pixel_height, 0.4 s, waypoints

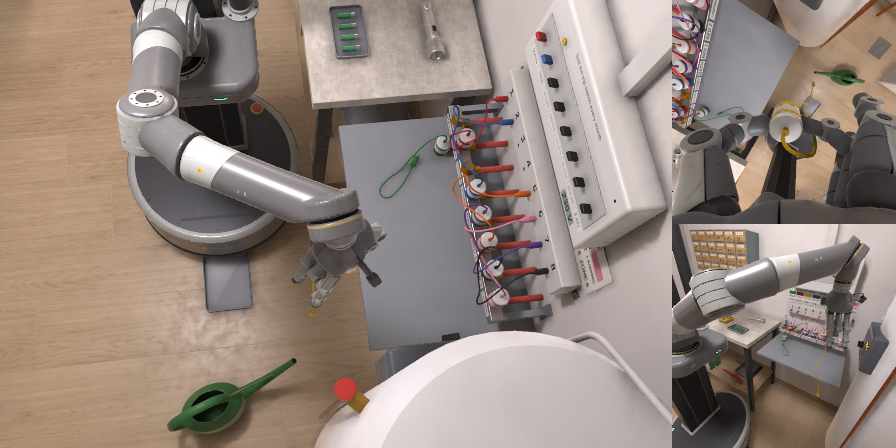R 101 1223 330, 17 99 0, -82 14 -56, 32, tips 0 -27 157, 30 98 176, 0 29 160, -30 102 174. Base. Camera 1597, 6 95 31, 100 -6 0

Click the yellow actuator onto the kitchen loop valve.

R386239413500500501486t500520491i500500500m500466480r500506496 B500500501
